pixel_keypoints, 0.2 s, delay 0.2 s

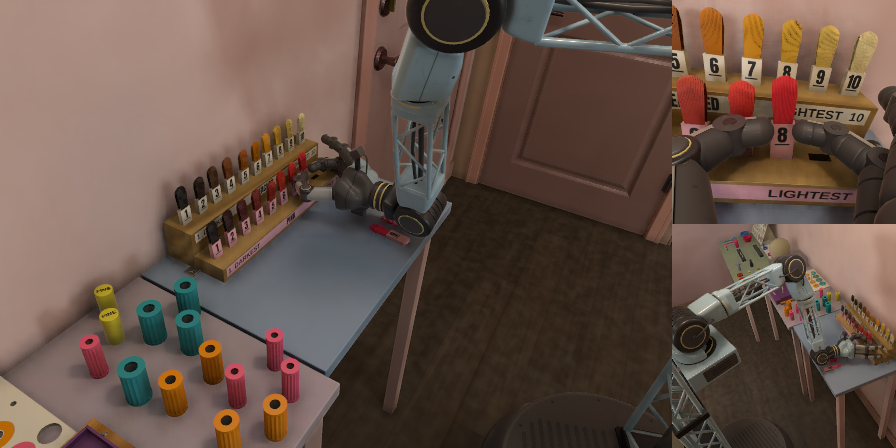R -67 -116 1139, -84 -32 44, 54 -54 64, 15, tips 0 -21 158, 30 95 176, 0 17 160, -30 95 177. Camera 1464, 5 -80 -60

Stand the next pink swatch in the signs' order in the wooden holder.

R515447503466427507471420498t500505498i500500500m500492496r500500500
